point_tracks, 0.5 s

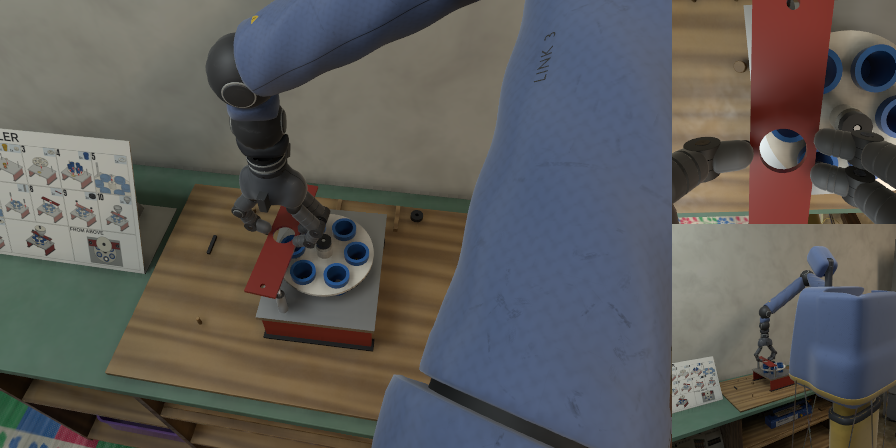R -95 18 882, 5 61 79, 96 17 -20, 46, tips 0 -36 160, 15 33 161, -15 33 161. Camera 907, -4 -61 -79
0: (273.2, 189.2, 0.787)
1: (266.4, 229.6, 0.889)
2: (300.4, 236.1, 0.875)
3: (0.000, -0.036, 0.160)
4: (0.015, 0.033, 0.161)
5: (-0.015, 0.033, 0.161)

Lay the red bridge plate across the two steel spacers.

0: (279.3, 185.6, 0.792)
1: (275.4, 228.2, 0.890)
2: (302.5, 230.5, 0.883)
3: (0.000, -0.020, 0.153)
4: (0.015, 0.020, 0.157)
5: (-0.015, 0.019, 0.156)
